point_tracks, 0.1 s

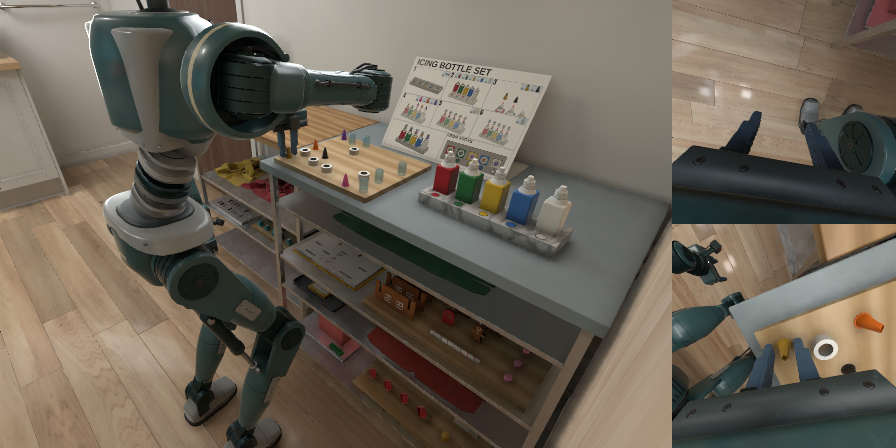R -141 -215 1125, -2 85 53, 79 -31 53, 28. L -462 142 1363, -2 86 52, 71 38 -60, 61. Base. Camera 1309, 1 -85 -53
0: (285.4, 109.8, 1.062)
1: (280.5, 152.2, 1.113)
2: (294.2, 148.9, 1.138)
10: (201.1, 234.4, 1.300)
11: (212.4, 267.5, 1.338)
12: (201.0, 257.5, 1.387)
base: (0.000, 0.000, 0.000)

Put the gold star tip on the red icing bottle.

0: (285.4, 109.5, 1.061)
1: (282.8, 151.3, 1.116)
2: (292.0, 149.1, 1.133)
